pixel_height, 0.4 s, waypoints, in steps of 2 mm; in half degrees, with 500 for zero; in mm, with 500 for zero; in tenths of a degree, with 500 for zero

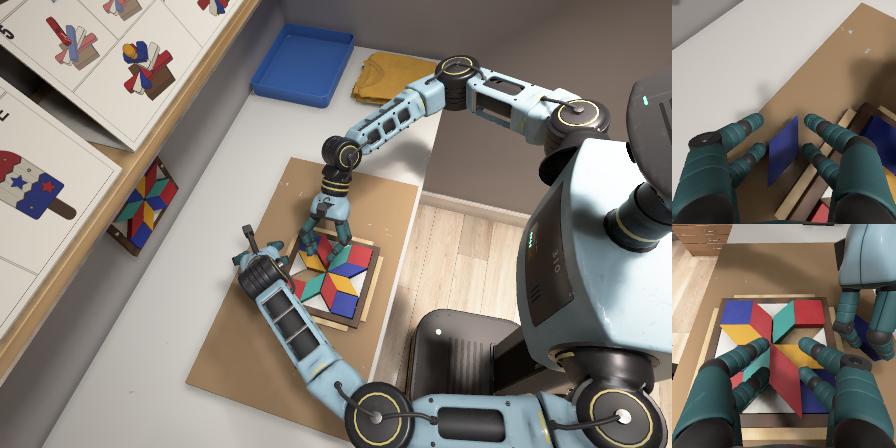R -62 813 401, -21 71 -67, -95 0 30, 29, tips 19 -23 131, 19 23 131, -19 24 131, -19 -23 131. L -206 837 398, -23 79 57, 93 0 37, 41, tips 19 29 131, 19 -29 131, -19 -28 131, -19 29 131. Base. Camera 1743, -3 87 50, 100 4 0

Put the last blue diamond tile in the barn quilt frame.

R322250464500500500500t500500500i500500500m500491497r500507499 L260257451500500500485t500490499i500512498m500513498r500488498
